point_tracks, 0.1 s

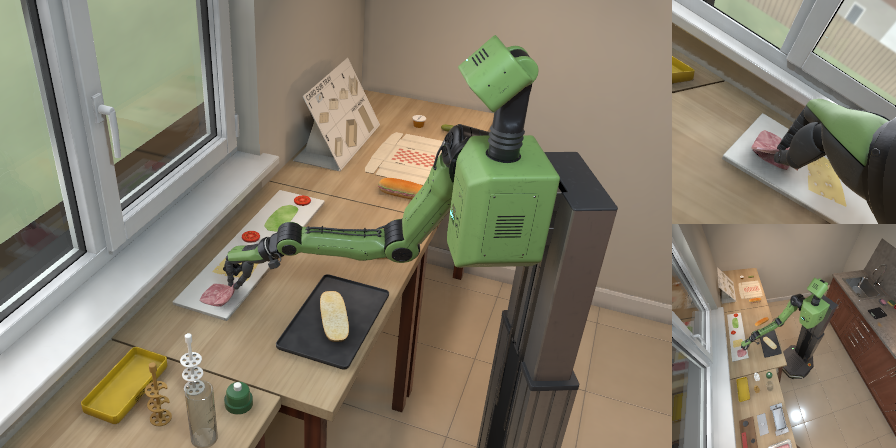R -276 158 1954, -31 81 51, -91 -41 10, 0, tips 15 37 125, 16 52 126, 6 44 74, -10 40 66. Base. Camera 1281, 2 -84 -55
0: (243.3, 246.7, 1.893)
1: (235.8, 283.3, 1.953)
2: (229.2, 280.2, 1.955)
3: (0.015, 0.037, 0.125)
4: (0.016, 0.052, 0.126)
5: (0.006, 0.044, 0.074)
6: (-0.010, 0.040, 0.066)
base: (0.000, 0.000, 0.000)

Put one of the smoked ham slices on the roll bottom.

0: (244.1, 238.9, 1.880)
1: (234.1, 275.4, 1.940)
2: (227.4, 272.0, 1.941)
3: (0.015, 0.044, 0.123)
4: (0.018, 0.045, 0.124)
5: (0.006, 0.044, 0.072)
6: (-0.010, 0.040, 0.064)
